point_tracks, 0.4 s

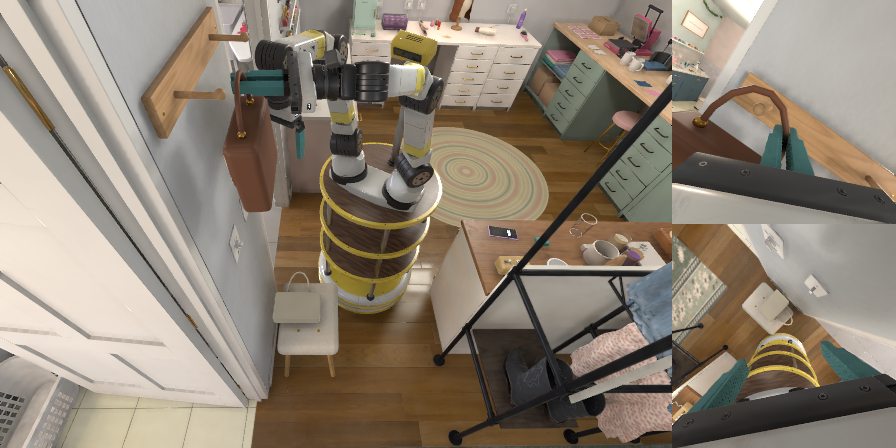R -158 -234 991, -4 64 77, -86 -42 31, 110. L -186 -266 617, -98 8 -16, -13 -95 30, 9. Camera 1935, 4 -64 -76
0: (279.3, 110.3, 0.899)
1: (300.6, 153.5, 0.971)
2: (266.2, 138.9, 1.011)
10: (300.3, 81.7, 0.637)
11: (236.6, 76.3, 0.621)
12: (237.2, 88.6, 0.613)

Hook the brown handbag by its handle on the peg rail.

0: (279.3, 110.1, 0.899)
1: (300.6, 153.4, 0.971)
2: (266.1, 138.7, 1.011)
10: (270.2, 82.1, 0.636)
11: (205.8, 78.0, 0.619)
12: (205.8, 86.5, 0.613)
